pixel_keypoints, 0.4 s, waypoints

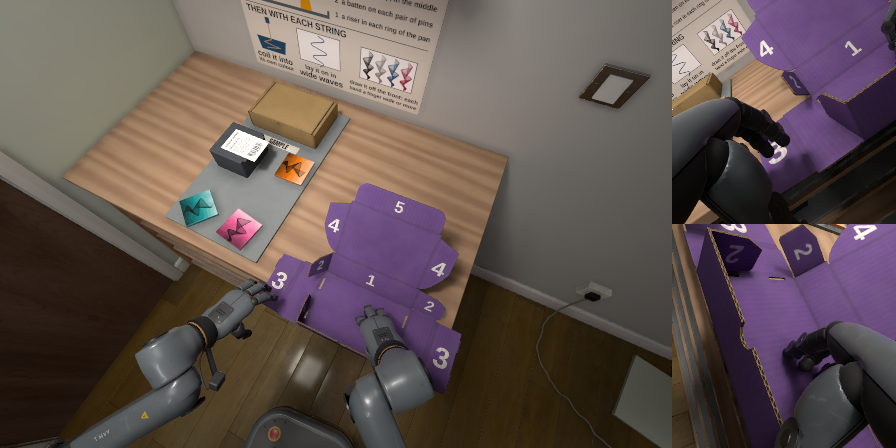R 79 270 705, 5 56 83, -22 -80 56, 96, tips 17 -17 120, 29 109 122, 6 108 121, -18 106 121. L -177 205 722, 23 33 92, -50 85 -18, 80, tips 17 2 124, 28 -95 125, 6 -95 125, -17 -95 121. Base. Camera 1636, -3 -45 -89

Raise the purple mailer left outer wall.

R536654519542720510527643514t500501501i500500500m500504501r500500500 L372662545393691543419626532t500508499i500493500m500492500r499492500 B500500500
